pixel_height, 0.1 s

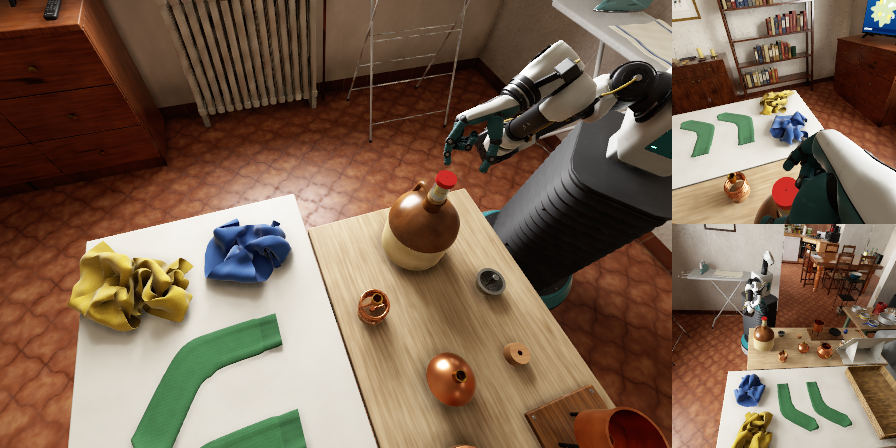R 284 448 433, -15 74 -65, -98 0 22, 37, tips 15 11 125, 13 82 125, 6 44 74, -10 40 66, -21 39 60. Base. Camera 794, 4 85 53, 100 -5 0

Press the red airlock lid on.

R456148374500500500501t500500500i502501501m500500500r500500500l499500500 B500500500
